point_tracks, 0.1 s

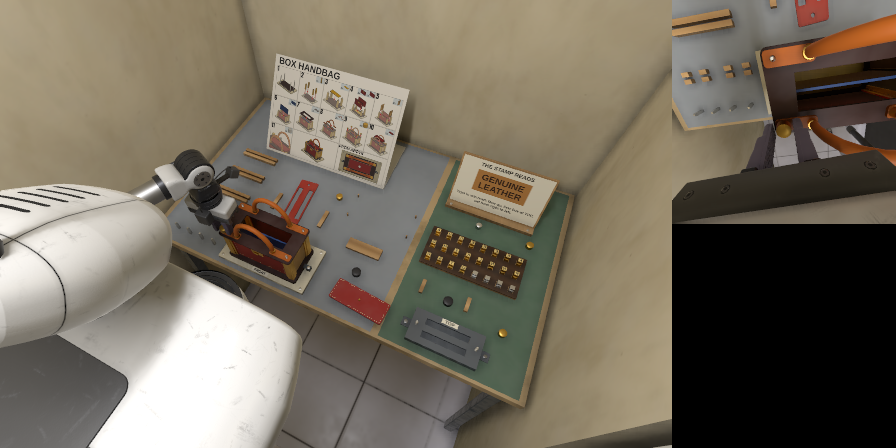R -285 9 1038, 4 55 84, 93 29 -23, 25. Base. Camera 1007, -4 -54 -84
0: (208.1, 198.2, 0.938)
1: (214.5, 224.0, 1.043)
2: (230.0, 229.2, 1.033)
base: (0.000, 0.000, 0.000)

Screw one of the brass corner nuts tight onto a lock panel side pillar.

0: (207.9, 198.3, 0.938)
1: (213.2, 227.7, 1.038)
2: (231.1, 225.7, 1.039)
